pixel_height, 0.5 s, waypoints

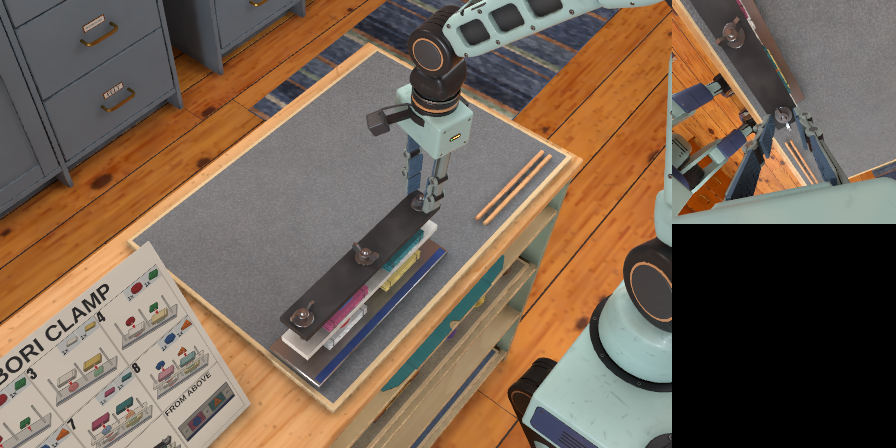R 134 904 775, 0 100 0, -57 0 82, 34. Base. Camera 1064, 0 79 62, 100 0 0

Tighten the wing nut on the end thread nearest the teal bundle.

R421192152 B500500500
